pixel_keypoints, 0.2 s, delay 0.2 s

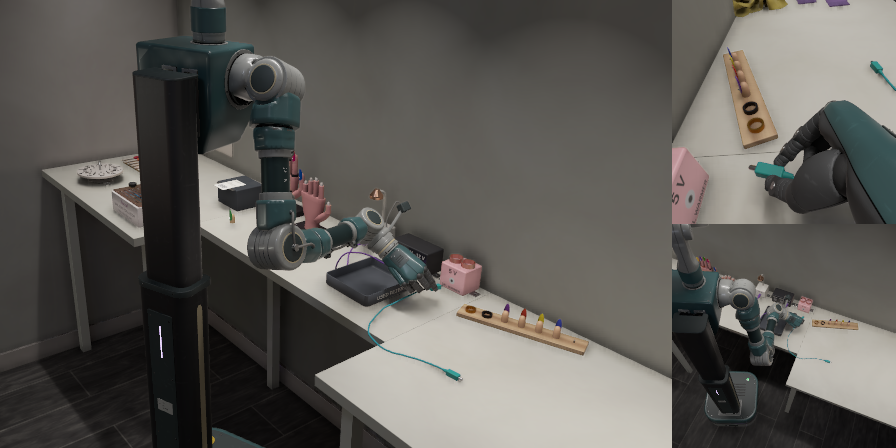R 238 153 1661, 58 62 52, 38 36 -85, 2, tips 16 33 125, 16 57 126, 7 44 64, -10 43 57, -22 42 51. Base. Camera 823, 4 -92 -38

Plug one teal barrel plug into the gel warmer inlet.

R579551515597587521602591526t502512497i502489496m500500500r500500499l501500500 B500500500
